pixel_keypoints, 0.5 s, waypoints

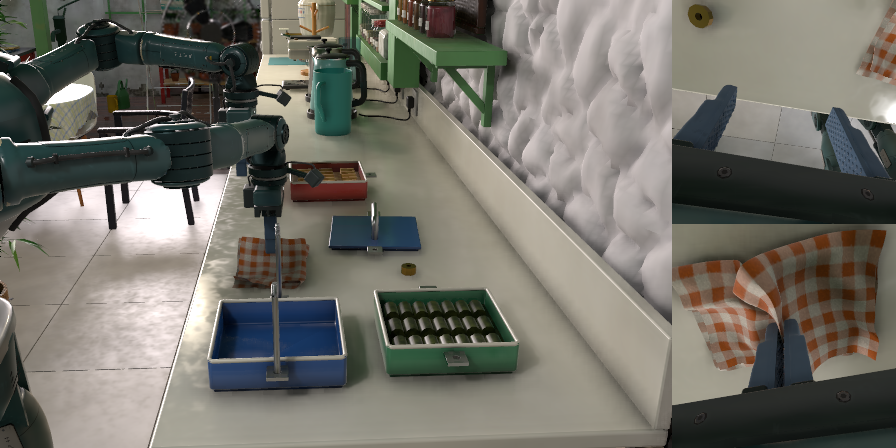R -117 39 1334, 1 94 34, 2 34 -94, 3. L -187 -122 1491, 0 94 34, 1 34 -94, 80. Base. Camera 534, 0 -94 -34

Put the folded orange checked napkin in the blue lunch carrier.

R427363463430460467428467462 L405322500 B500500500
